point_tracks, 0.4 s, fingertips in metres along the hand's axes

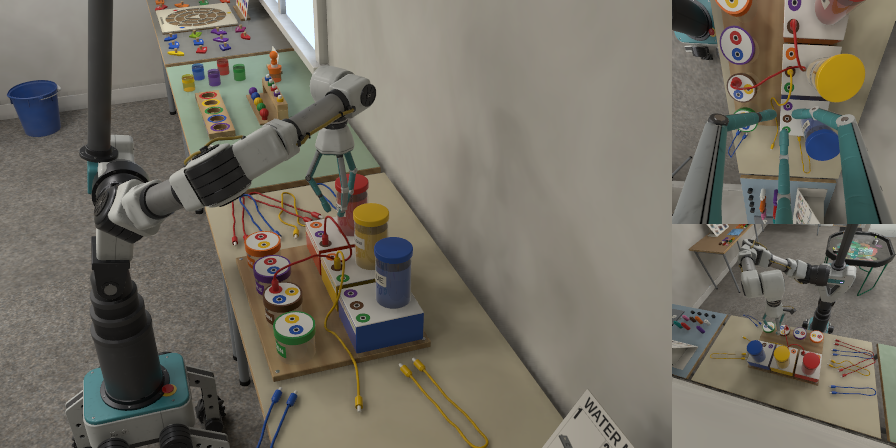R 2 -37 1756, 3 88 47, 98 6 -19, 29, tips 0 -20 199, 18 10 199, -19 11 199. Base. Camera 1224, -3 -84 -54
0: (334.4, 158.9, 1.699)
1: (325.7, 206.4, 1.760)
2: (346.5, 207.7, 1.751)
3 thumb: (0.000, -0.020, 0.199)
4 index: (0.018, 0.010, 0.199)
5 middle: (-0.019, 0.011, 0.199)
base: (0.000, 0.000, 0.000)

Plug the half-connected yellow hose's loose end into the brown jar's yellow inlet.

0: (338.3, 192.5, 1.675)
1: (332.8, 239.7, 1.737)
2: (346.8, 246.1, 1.702)
3 thumb: (0.000, -0.021, 0.200)
4 index: (0.017, 0.010, 0.199)
5 middle: (-0.018, 0.010, 0.199)
